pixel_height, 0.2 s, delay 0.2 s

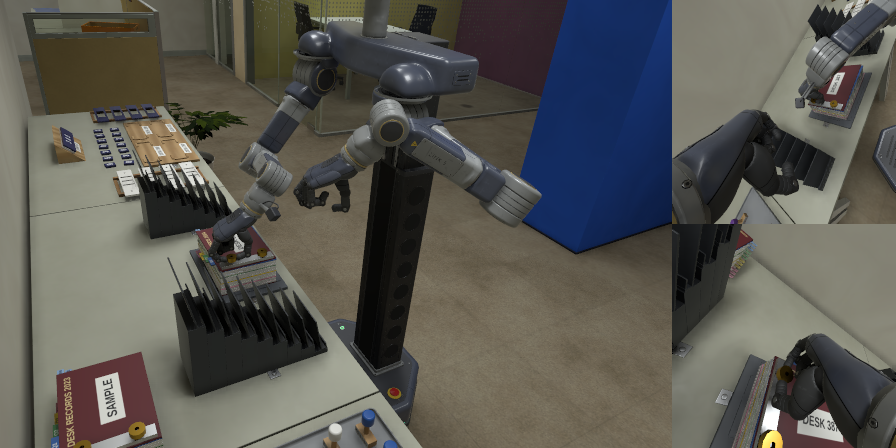R -215 698 1010, 1 100 1, -94 1 -35, 10, tips 17 29 107, 18 63 108, 6 44 64, -9 41 57, -21 41 52. L 2 478 889, 0 100 0, 99 0 -12, 23, tips 17 -20 106, 17 -73 108, 6 -43 74, -10 -40 66, -21 -39 60. Base. Camera 795, 3 49 87, 100 -6 0

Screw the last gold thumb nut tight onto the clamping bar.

R230260098500557501490t500506497i501493497m500501498r499501499l500500500 L321211317500500500501t499500500i500500500m500500499r500500500l500500500 B500500500
